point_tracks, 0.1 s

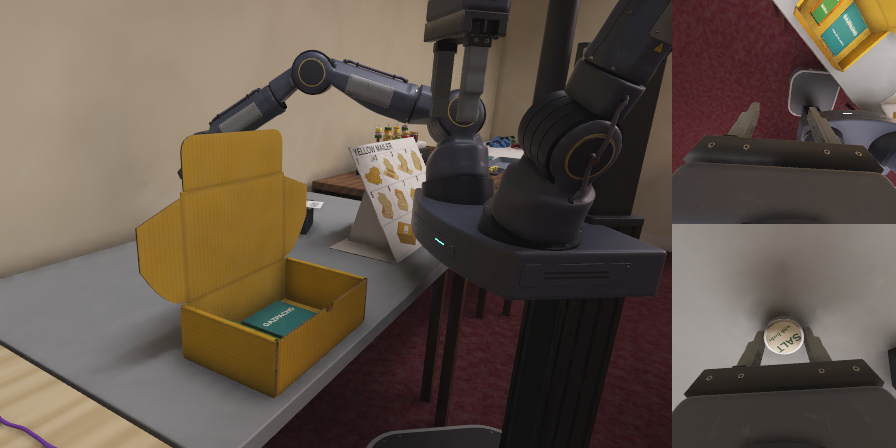R -324 25 1179, -5 96 28, 50 -22 84, 54. L 131 -130 521, -5 96 28, -16 -28 95, 70. Base. Camera 396, 5 -96 -28
0: (206.0, 186.4, 1.145)
1: (196.5, 236.3, 1.148)
2: (217.7, 229.3, 1.210)
10: (465.5, -9.7, 0.488)
11: (436.9, 105.9, 0.564)
12: (468.6, 109.7, 0.479)
base: (0.000, 0.000, 0.000)

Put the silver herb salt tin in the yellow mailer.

0: (206.1, 169.7, 1.129)
1: (197.6, 220.0, 1.135)
2: (217.0, 214.3, 1.191)
10: (465.6, -9.7, 0.488)
11: (437.0, 105.9, 0.563)
12: (468.8, 109.7, 0.479)
